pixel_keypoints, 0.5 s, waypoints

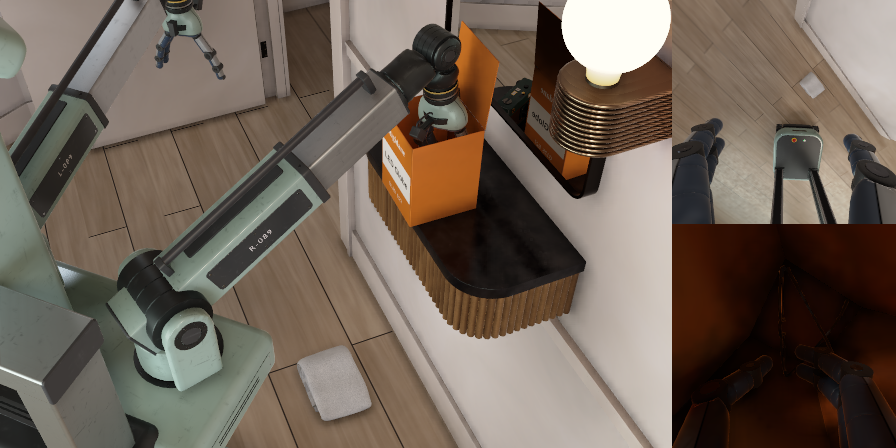R 201 -117 1511, 17 67 72, -78 -36 51, 24, tips 0 -21 146, 12 20 146, -12 20 146. L -321 -348 1845, 4 71 71, 91 26 -31, 126, tips 0 75 145, 12 -74 147, -12 -74 147. Camera 2146, -4 -71 -71

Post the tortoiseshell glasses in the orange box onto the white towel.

R598194393616261420583249414t500494499i500506500m500506500 L346193500
